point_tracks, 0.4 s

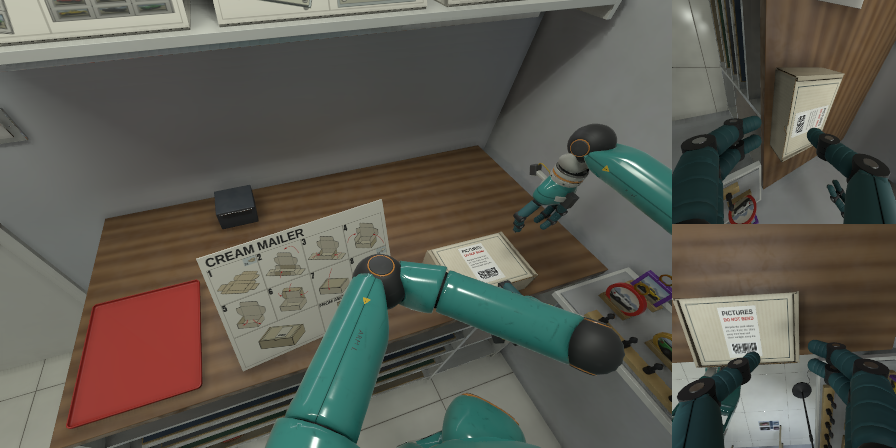R 483 1 752, -1 65 76, 96 -21 19, 52, tips 0 -35 145, 12 34 146, -12 34 147. L 360 181 651, 5 6 100, -29 -95 7, 50, tips 0 34 145, 12 -33 147, -12 -33 147. Base. Camera 1605, 1 -65 -76
0: (556.5, 187.3, 0.661)
1: (517.2, 226.3, 0.745)
2: (541.5, 220.2, 0.759)
3: (0.000, -0.035, 0.145)
4: (0.012, 0.034, 0.146)
5: (-0.012, 0.034, 0.147)
10: (536.8, 322.2, 0.532)
11: (497.1, 291.4, 0.654)
12: (507.9, 323.0, 0.649)
13: (0.000, 0.034, 0.145)
14: (0.012, -0.033, 0.147)
15: (-0.012, -0.033, 0.147)
base: (0.000, 0.000, 0.000)

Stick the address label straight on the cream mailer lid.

0: (555.8, 187.7, 0.664)
1: (516.7, 226.6, 0.748)
2: (541.2, 220.5, 0.761)
3: (0.000, -0.034, 0.146)
10: (536.7, 323.3, 0.533)
11: (497.0, 292.3, 0.655)
12: (507.8, 324.1, 0.650)
